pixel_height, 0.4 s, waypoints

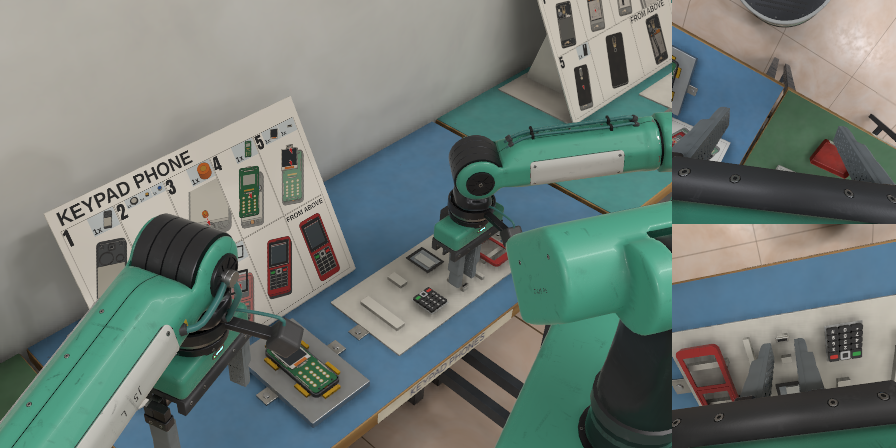R 200 952 1013, 0 100 0, -73 0 -69, 22. L -129 720 558, 0 100 0, -46 0 -89, 110. Camera 987, 0 64 77, 100 0 0

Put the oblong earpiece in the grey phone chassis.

R461278024500501500500 L206414267500500500500
